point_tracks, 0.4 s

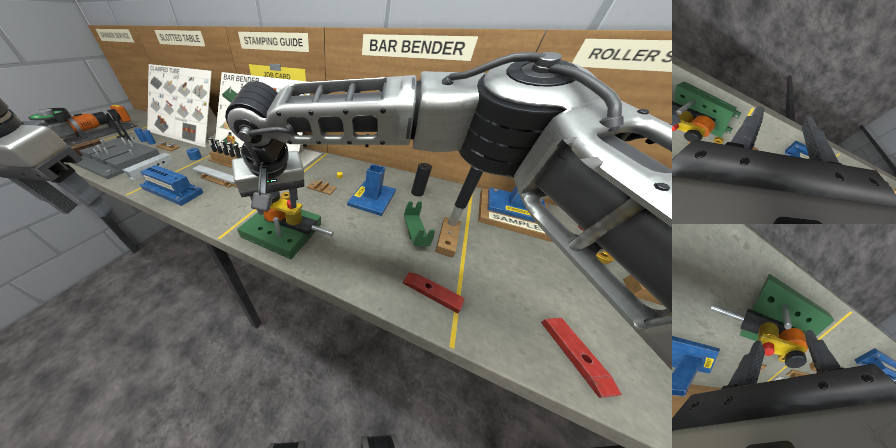R -125 -41 473, -11 48 87, -95 21 -23, 58. L -397 -29 350, 2 62 78, -99 -8 9, 55. Base. Head -3 42. Camera 412, 0 -74 -67
0: (267.0, 163.1, 0.369)
1: (294.1, 200.4, 0.482)
2: (256.7, 207.2, 0.464)
10: (-13.9, 132.7, 0.256)
11: (60.0, 202.9, 0.353)
12: (102.6, 206.6, 0.347)
base: (0.000, 0.000, 0.000)
head: (-0.053, 0.733)

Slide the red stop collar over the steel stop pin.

0: (301.0, 122.2, 0.304)
1: (323.2, 176.4, 0.418)
2: (281.1, 183.4, 0.399)
10: (-13.9, 132.6, 0.256)
11: (60.0, 202.9, 0.353)
12: (102.5, 206.6, 0.346)
